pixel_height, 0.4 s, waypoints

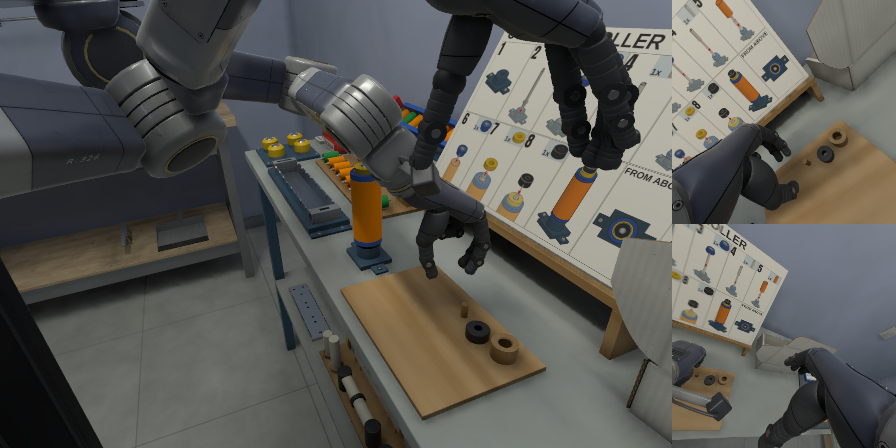R 115 105 292, 0 100 0, 100 0 -1, 96, tips 15 -12 123, 21 106 124, 4 106 125, -13 107 122, -28 104 102. L 129 323 459, -2 100 -1, -96 -2 -27, 36, tips 15 -22 124, 24 -73 125, 6 -73 125, -10 -40 66, -21 -39 60. Base. Camera 412, -3 48 88, 100 7 0

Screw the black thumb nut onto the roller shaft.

R503148307 L479309053500506498503t500503500i500499500m500499500r499500500l500500500 B500500500
